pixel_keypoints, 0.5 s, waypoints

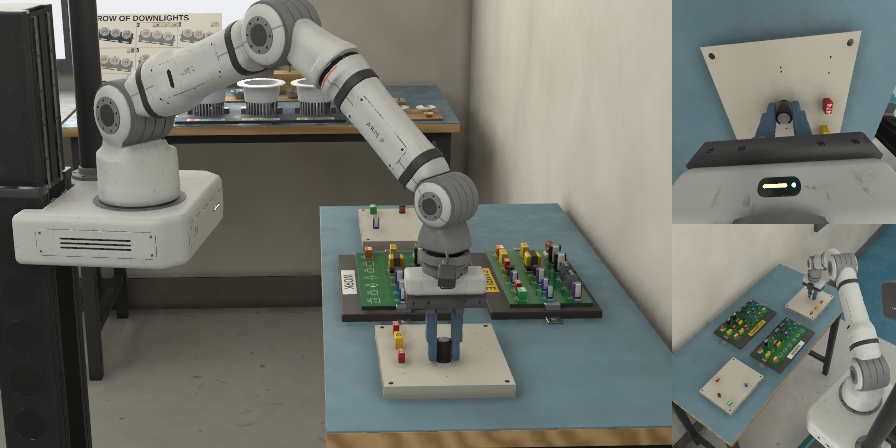R 154 181 1603, 1 96 29, -100 2 -2, 21. Base. Camera 680, -1 -96 -29

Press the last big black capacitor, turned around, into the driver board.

R607541495613660495599661495 B500500500
